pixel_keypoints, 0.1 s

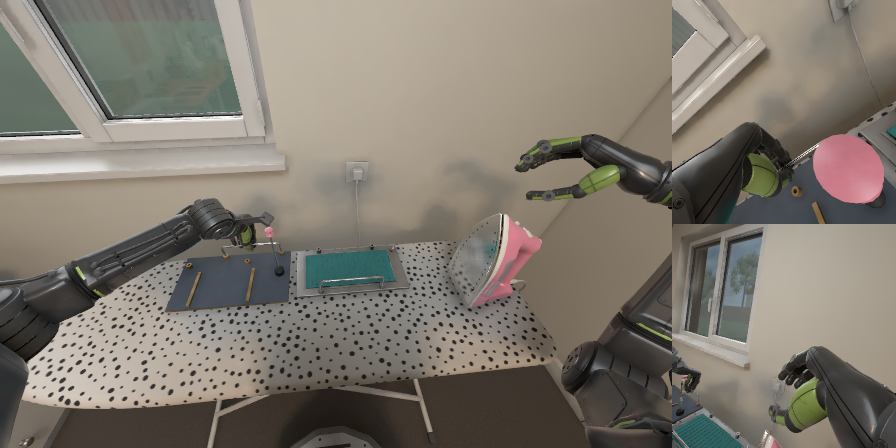R 330 -75 415, -71 27 65, -23 -96 15, 36, tips 15 22 124, 21 72 125, 4 73 125, -12 73 122, -27 75 109. L -240 61 689, 0 73 68, 10 68 -73, 0, tips 15 -39 123, 21 -51 125, 4 -53 124, -13 -51 122, -28 -51 110. Base. Head -6 43. Camera 1432, 0 -73 -68

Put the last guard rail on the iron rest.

R798382500699458499686408501t500500501i500500500m500500500r500501500l500500500 L402479490t500496499i500503499m500501500r501503499l500501500 B500500500 E499500
